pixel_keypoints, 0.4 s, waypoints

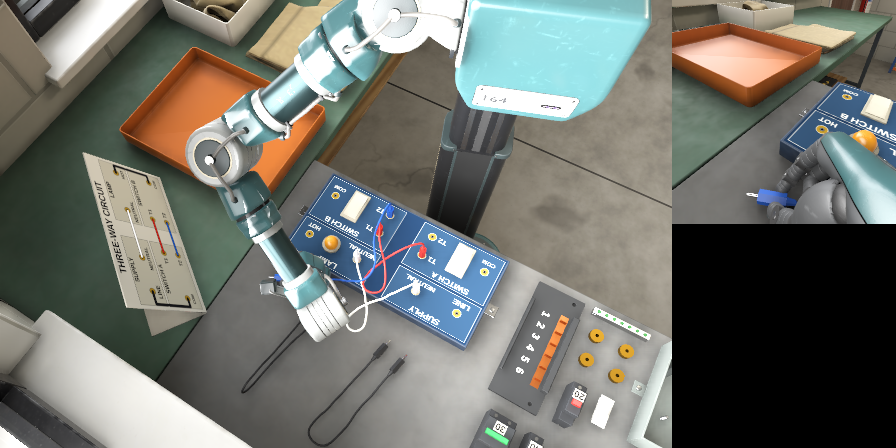R -103 112 1170, -48 28 83, 23 -88 42, 0, tips 16 37 123, 16 60 124, 7 45 63, -10 41 57, -21 41 52. Base. Camera 1113, -5 -43 -90

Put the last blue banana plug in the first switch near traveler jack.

R475553484448578486450569484t500511496i502489497m500500500r500502499l500501499
